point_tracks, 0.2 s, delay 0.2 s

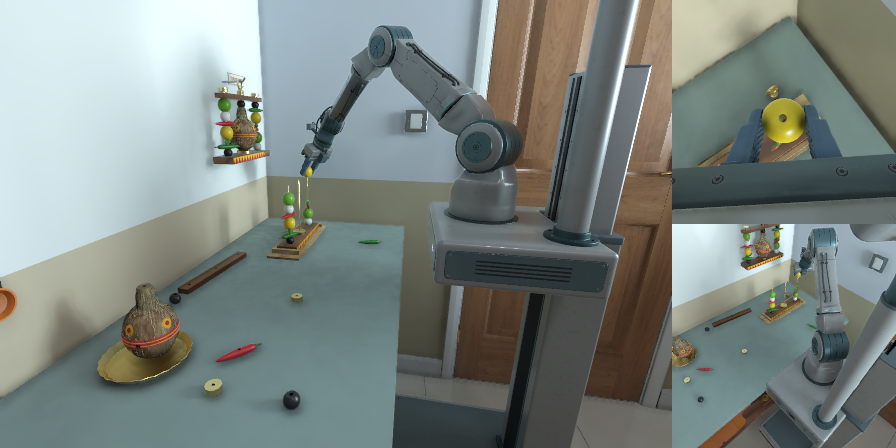R -110 -203 1358, -44 67 59, 66 -21 72, 37. Base. Camera 434, 1 -96 -28
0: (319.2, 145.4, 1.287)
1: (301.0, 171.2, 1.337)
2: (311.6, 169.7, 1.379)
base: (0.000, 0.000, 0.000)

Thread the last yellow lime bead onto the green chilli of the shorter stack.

0: (319.3, 164.1, 1.306)
1: (301.9, 188.7, 1.359)
2: (311.3, 187.0, 1.396)
